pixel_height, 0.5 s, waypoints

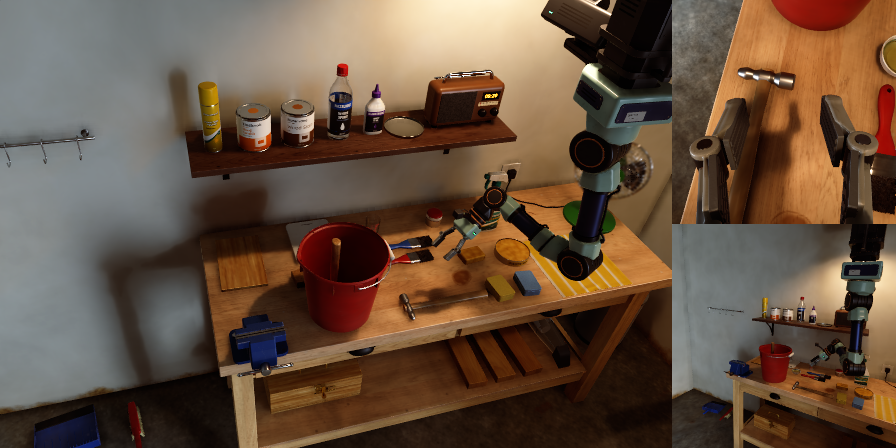R 409 1201 1322, -65 70 -29, -48 -9 87, 53. Base. Camera 1420, 4 64 77, 100 -5 0

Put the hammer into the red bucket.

R473266140501518480500 B500500500
